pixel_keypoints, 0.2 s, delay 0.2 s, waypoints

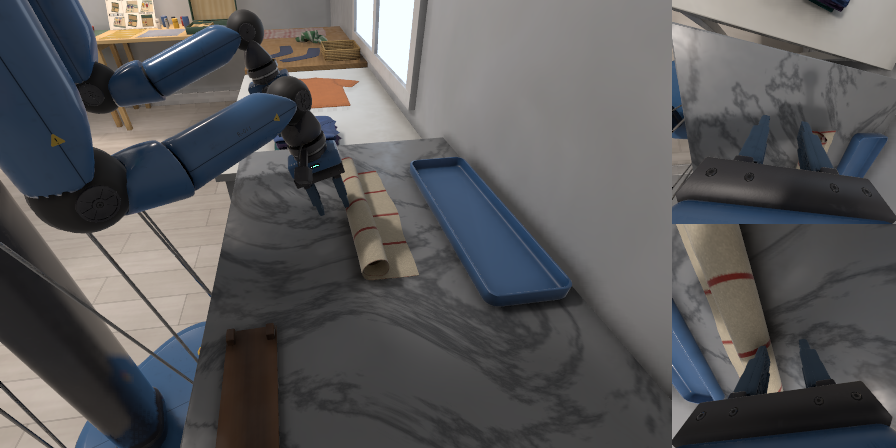R -7 -42 704, 31 72 62, -94 32 11, 42. L -116 -240 850, 32 72 62, 94 -33 -11, 40. Base. Camera 446, -3 -78 -62

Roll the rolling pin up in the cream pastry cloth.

R518383501549450501519465501 L431283501 B500500500
